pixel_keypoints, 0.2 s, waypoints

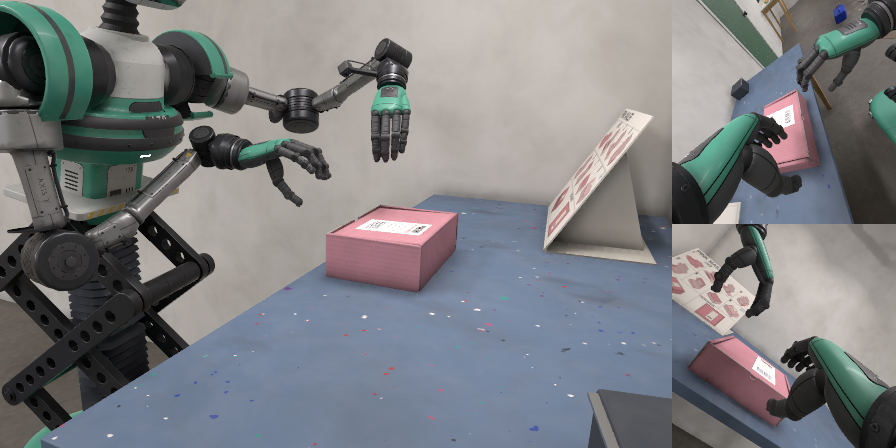R -48 -69 970, 65 76 -9, 68 -62 -39, 60, tips 15 10 124, 21 84 125, 4 84 125, -12 85 122, -27 86 109. L 92 -144 1064, 0 97 23, 15 -23 96, 60, tips 15 -9 124, 21 -84 125, 4 -84 125, -13 -84 121, -27 -86 110. Base. Camera 1089, 1 -97 -25

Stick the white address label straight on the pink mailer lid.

R434364492457461498490419500t500500500i500500500m500500500r500500500l500500500 L543298515541385511543390516t500500500i500500500m500500500l500500500 B500500500
